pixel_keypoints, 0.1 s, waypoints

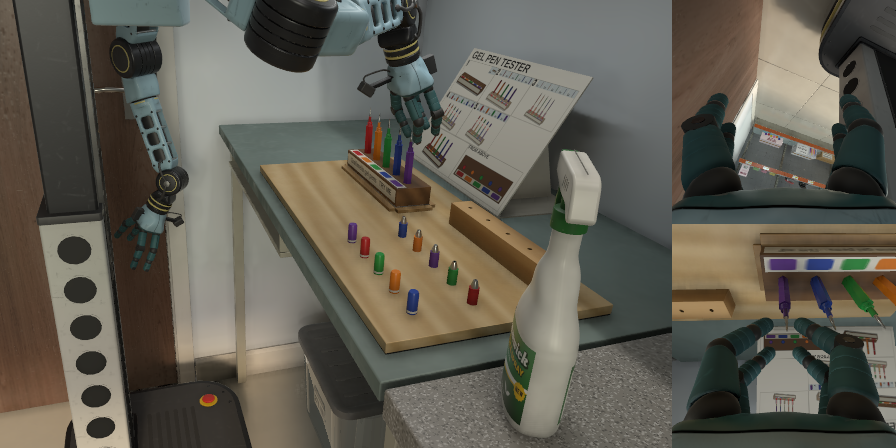R 154 -172 1045, 29 80 52, -34 -42 84, 20, tips 19 -18 131, 19 18 131, -19 18 131, -19 -18 131. L -530 67 1494, -55 80 25, 54 57 -62, 112, tips 19 66 131, 19 -66 131, -19 -66 131, -19 66 131. Base. Camera 1323, 5 -92 -40

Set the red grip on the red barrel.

R578255446600359446587347452t500498500i500502500m500502500r500498500 L318482500305560500289515500r500500500 B500500500
